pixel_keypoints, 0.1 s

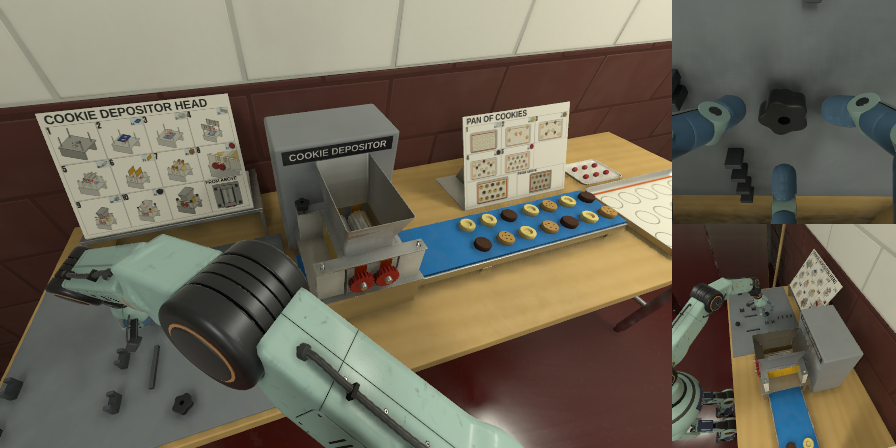R -406 198 669, -8 46 88, -97 -25 4, 55, tips 0 -36 147, 31 18 146, -31 18 146. Base. Camera 1437, 0 -71 -70

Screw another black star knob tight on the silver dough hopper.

R301613516344636513312623514t500499500i501501500m499501500 B500500500
